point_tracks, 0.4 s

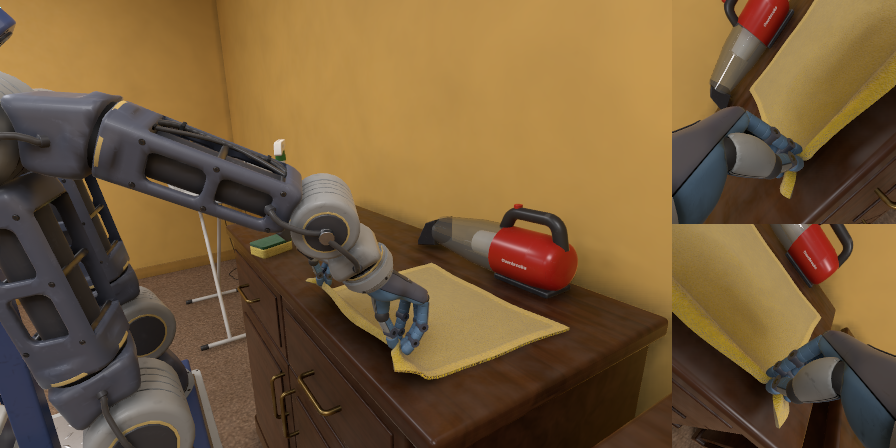R 81 154 523, 2 96 27, 90 -14 42, 0, tips 11 35 104, 18 44 106, 3 44 105, -11 38 102. L -21 102 723, 3 96 26, -90 14 -42, 0, tips 12 -34 105, 19 -43 106, 3 -42 105, -11 -38 102. Camera 348, -5 -96 -28
0: (396.8, 253.3, 0.491)
1: (389.0, 339.6, 0.518)
2: (401.4, 335.7, 0.527)
3: (0.011, 0.035, 0.104)
4: (0.018, 0.044, 0.106)
5: (0.003, 0.044, 0.105)
6: (-0.011, 0.038, 0.102)
10: (321.2, 215.1, 0.691)
11: (318.5, 278.9, 0.719)
12: (328.4, 276.8, 0.727)
13: (0.012, -0.034, 0.105)
14: (0.019, -0.043, 0.106)
15: (0.003, -0.042, 0.105)
16: (-0.011, -0.038, 0.102)

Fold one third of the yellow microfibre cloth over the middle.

0: (402.8, 246.7, 0.492)
1: (393.6, 333.4, 0.519)
2: (405.9, 329.8, 0.527)
3: (0.019, 0.076, 0.074)
4: (0.015, 0.016, 0.089)
5: (0.004, 0.032, 0.097)
10: (325.4, 210.3, 0.692)
11: (321.3, 274.2, 0.719)
12: (331.0, 272.3, 0.728)
13: (0.020, -0.078, 0.074)
14: (0.014, -0.014, 0.088)
15: (0.005, -0.029, 0.098)
16: (-0.011, -0.039, 0.103)
